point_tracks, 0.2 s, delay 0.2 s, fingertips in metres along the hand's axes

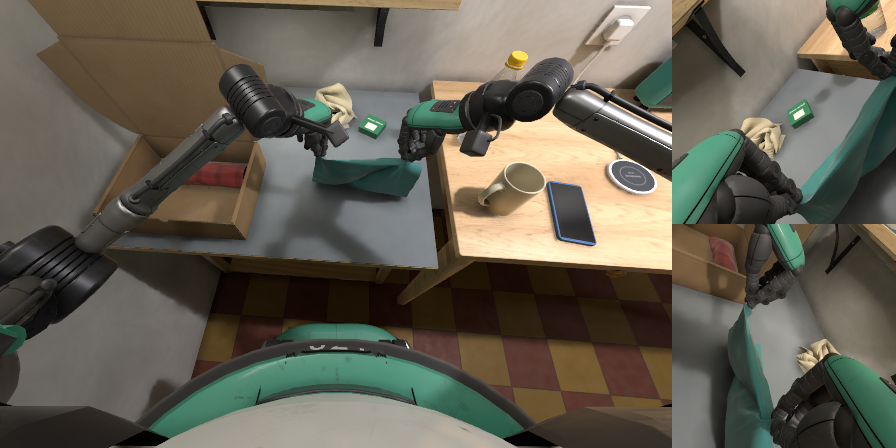R 147 -136 506, -5 41 91, -76 -61 23, 0, tips 15 43 121, 18 55 126, 5 41 122, -13 47 121, -28 49 109. L -34 -149 515, 3 39 92, -43 83 -34, 0, tips 13 -43 125, 23 -47 125, 5 -51 126, -13 -47 122, -28 -49 110. Base. Head 0 55. Camera 543, 0 -46 -89
0: (433.6, 104.1, 0.397)
1: (413.2, 157.4, 0.504)
2: (404.8, 151.9, 0.508)
3 thumb: (0.015, 0.043, 0.121)
4 index: (0.018, 0.055, 0.126)
5 middle: (0.005, 0.041, 0.122)
6 ring: (-0.013, 0.047, 0.121)
7 little: (-0.028, 0.049, 0.109)
10: (311.5, 99.4, 0.405)
11: (315.8, 152.8, 0.512)
12: (320.3, 145.5, 0.518)
13 thumb: (0.013, -0.043, 0.125)
14 index: (0.023, -0.047, 0.125)
15 middle: (0.005, -0.051, 0.126)
16 ring: (-0.013, -0.047, 0.122)
17 little: (-0.028, -0.049, 0.110)
base: (0.000, 0.000, 0.000)
head: (0.001, 0.959)

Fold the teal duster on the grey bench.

0: (431.5, 127.2, 0.406)
1: (412.0, 175.0, 0.512)
2: (403.6, 169.3, 0.517)
3 thumb: (0.018, 0.061, 0.113)
4 index: (0.019, 0.038, 0.119)
5 middle: (0.005, 0.040, 0.121)
7 little: (-0.027, 0.049, 0.109)
10: (311.8, 122.1, 0.413)
11: (316.0, 170.0, 0.520)
12: (320.4, 162.6, 0.527)
13 thumb: (0.019, -0.073, 0.111)
14 index: (0.019, -0.033, 0.118)
15 middle: (0.005, -0.042, 0.121)
16 ring: (-0.013, -0.048, 0.122)
